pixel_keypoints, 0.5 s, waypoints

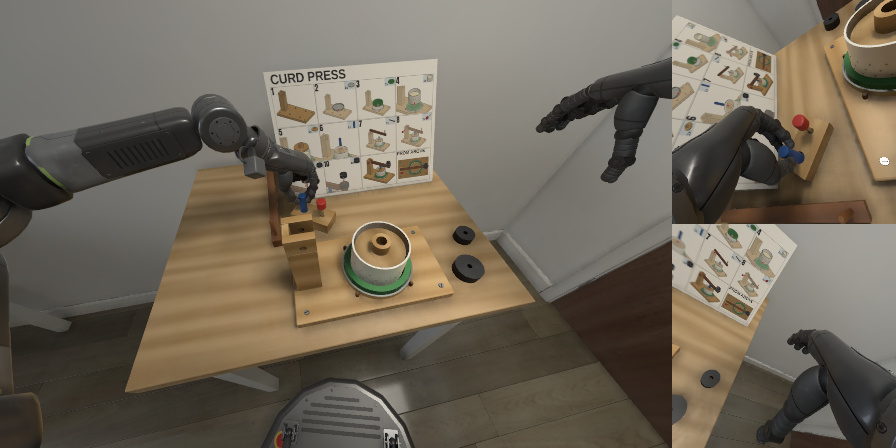R 374 -118 354, 1 64 77, -5 -77 64, 96, tips 15 -22 118, 21 115 119, 4 115 120, -13 116 117, -28 113 96. L -79 -62 521, 1 64 77, -87 38 -30, 10, tips 15 -34 124, 24 -59 125, 6 -60 125, -10 -40 61, -21 -40 55. Base. Head 4 40. Camera 431, -1 -64 -77

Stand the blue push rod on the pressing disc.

R815251499t501500500i500500500m500500500r500500500l500500500 L460344319466434358476430351t501488496i499506498m500504498r500499496l500499497
